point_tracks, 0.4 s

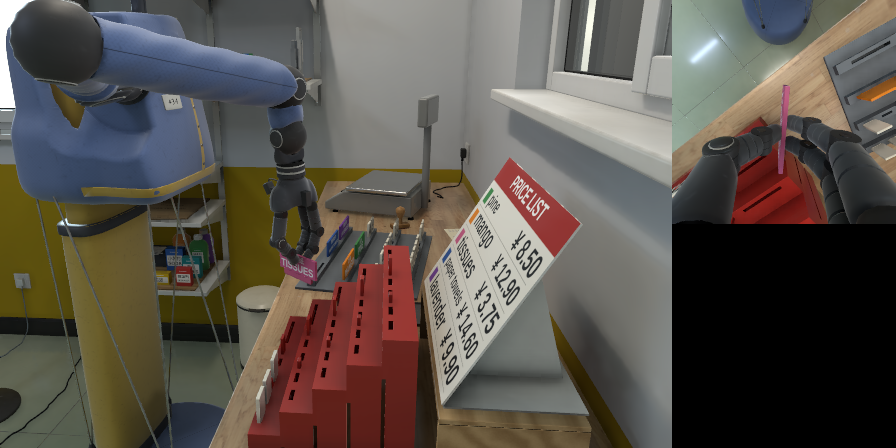R -83 67 1225, 5 93 35, 71 -29 65, 0, tips 0 -12 176, 15 10 177, -15 10 178. Base. Camera 586, -1 -95 -30
0: (292.7, 201.6, 1.182)
1: (293.6, 254.9, 1.218)
2: (300.4, 252.0, 1.231)
3: (0.000, -0.012, 0.176)
4: (0.015, 0.010, 0.177)
5: (-0.015, 0.010, 0.178)
base: (0.000, 0.000, 0.000)

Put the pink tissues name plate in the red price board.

0: (288.7, 208.2, 1.155)
1: (289.8, 262.6, 1.191)
2: (298.4, 260.3, 1.199)
3: (0.000, 0.012, 0.163)
4: (0.015, -0.009, 0.169)
5: (-0.015, -0.010, 0.168)
